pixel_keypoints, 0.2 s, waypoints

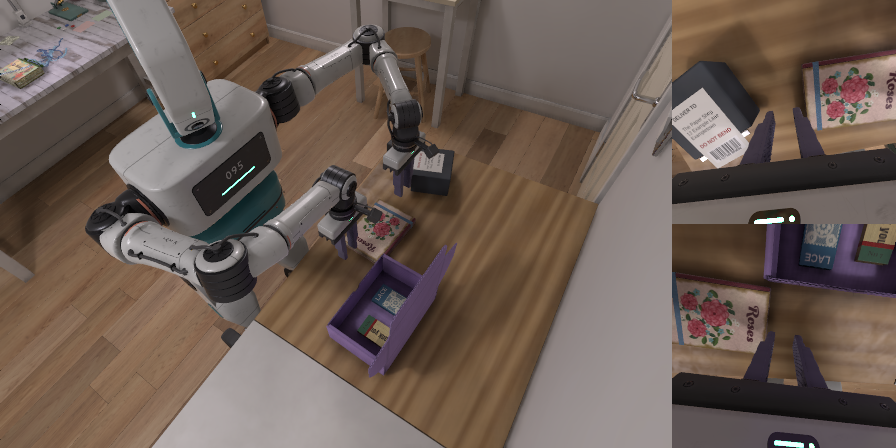R 31 65 1045, 10 58 81, -62 67 -41, 30. L 190 -104 1146, 10 58 80, -63 67 -40, 30. Base. Camera 1728, -10 -58 -81

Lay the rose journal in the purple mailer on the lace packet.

R510505524518534522508554522 L565412521558463519568447519 B500500500
